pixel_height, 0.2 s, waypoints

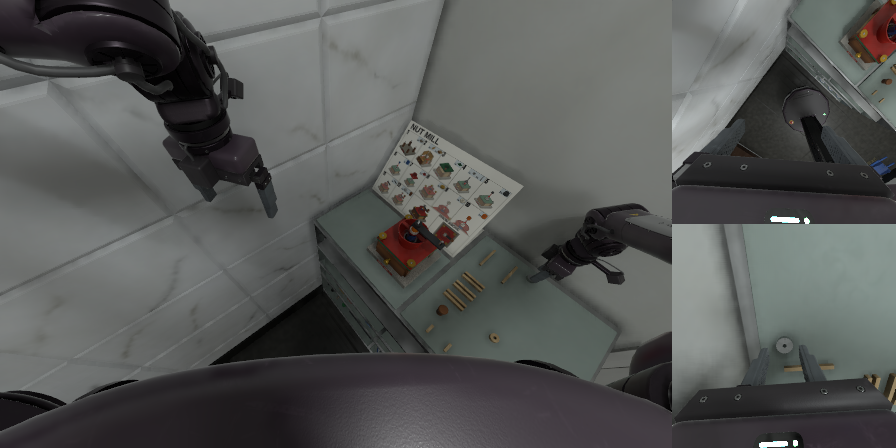R 636 686 291, 0 100 0, -78 0 -63, 42. L -165 301 259, 0 100 0, 95 0 -30, 110. Base. Camera 741, 0 82 58, 100 0 0

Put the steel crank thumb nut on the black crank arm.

R536275042 L238200441 B500500500
